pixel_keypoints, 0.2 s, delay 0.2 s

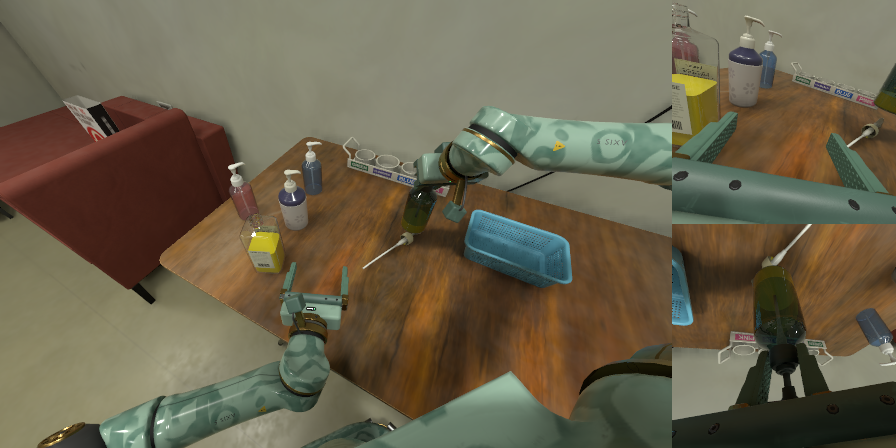R 198 -86 529, -3 11 99, -100 5 -4, 30. L -38 105 545, 8 -65 76, 100 7 -4, 104. Base. Head -20 48. Camera 554, 0 -67 -74

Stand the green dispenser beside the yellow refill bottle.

R565436462553458473534463464 L474645500510572500455565500 B500500500 E501500
